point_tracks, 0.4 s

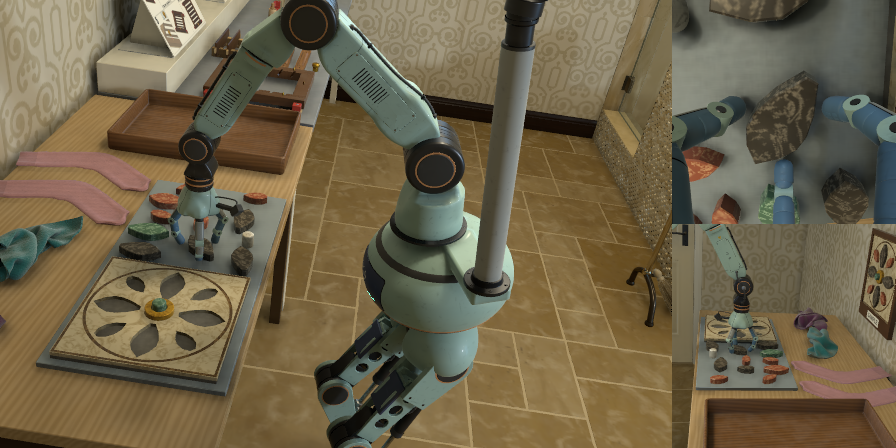R -307 44 1537, -12 84 53, -75 28 -61, 69, tips 0 -42 146, 37 21 146, -37 21 146. Base. Camera 921, 12 -84 -53
0: (198.0, 196.5, 1.474)
1: (214.3, 237.1, 1.564)
2: (179.7, 248.8, 1.510)
3: (0.000, -0.042, 0.146)
4: (0.037, 0.021, 0.146)
5: (-0.037, 0.021, 0.146)
base: (0.000, 0.000, 0.000)

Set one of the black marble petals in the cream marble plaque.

0: (198.1, 196.5, 1.474)
1: (211.6, 238.0, 1.560)
2: (182.7, 247.7, 1.515)
3: (0.000, -0.035, 0.146)
4: (0.030, 0.018, 0.146)
5: (-0.030, 0.017, 0.146)
